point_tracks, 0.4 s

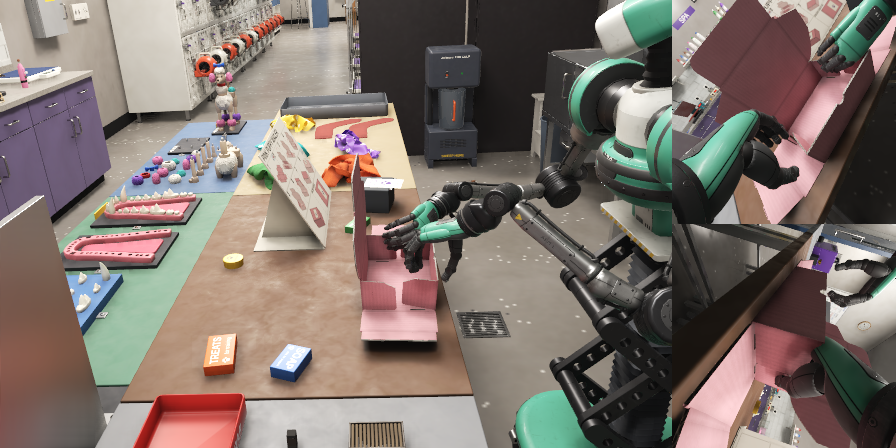R 136 47 1430, -89 40 24, -8 38 -92, 0, tips 15 41 125, 22 53 125, 5 54 125, -13 52 122, -27 51 110. L 195 93 1176, -13 90 41, 82 33 -46, 45, tips 15 -17 125, 21 -77 125, 4 -77 125, -12 -78 121, -27 -80 110. Base. Camera 1476, -5 -91 -40
0: (435.0, 222.9, 1.401)
1: (389.9, 240.5, 1.439)
2: (390.0, 243.8, 1.421)
3: (0.015, 0.041, 0.125)
4: (0.022, 0.053, 0.125)
5: (0.005, 0.054, 0.125)
6: (-0.013, 0.052, 0.122)
7: (-0.027, 0.051, 0.110)
10: (443.3, 215.0, 1.127)
11: (445.7, 274.5, 1.161)
12: (416.8, 262.8, 1.191)
13: (0.015, -0.017, 0.125)
14: (0.021, -0.077, 0.125)
15: (0.004, -0.077, 0.125)
16: (-0.012, -0.078, 0.121)
17: (-0.027, -0.080, 0.110)
base: (0.000, 0.000, 0.000)

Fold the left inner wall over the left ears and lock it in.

0: (435.5, 226.3, 1.405)
1: (390.0, 242.8, 1.443)
2: (390.1, 246.2, 1.424)
3: (0.017, 0.063, 0.115)
4: (0.021, 0.044, 0.121)
5: (0.005, 0.046, 0.121)
6: (-0.011, 0.045, 0.119)
10: (445.7, 217.7, 1.106)
11: (440.2, 278.9, 1.137)
12: (417.2, 262.1, 1.179)
17: (-0.027, -0.080, 0.109)
